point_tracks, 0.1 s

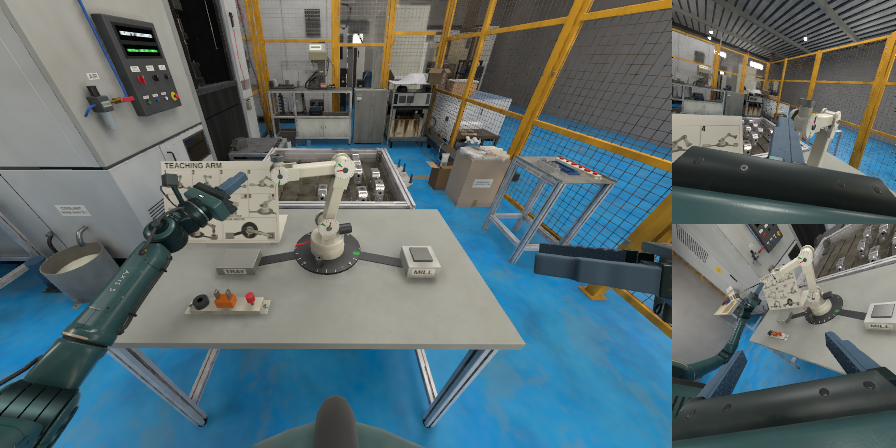R 251 39 269, -73 -7 68, 68 -2 73, 110. L -241 -118 585, 52 -68 52, 85 34 -41, 0. Base. Head 0 36. Camera 571, 0 -81 -59
0: (751.2, 280.7, 0.187)
1: (549.4, 264.8, 0.221)
2: (549.8, 250.0, 0.316)
10: (201.2, 206.9, 0.523)
11: (242.9, 177.7, 0.581)
12: (237.5, 175.7, 0.589)
base: (0.000, 0.000, 0.000)
head: (-0.002, 0.629)

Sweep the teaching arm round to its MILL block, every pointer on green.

0: (751.4, 280.7, 0.187)
1: (549.6, 264.8, 0.221)
2: (549.9, 250.1, 0.316)
10: (194.8, 193.9, 0.521)
11: (242.3, 173.5, 0.586)
12: (237.6, 171.0, 0.595)
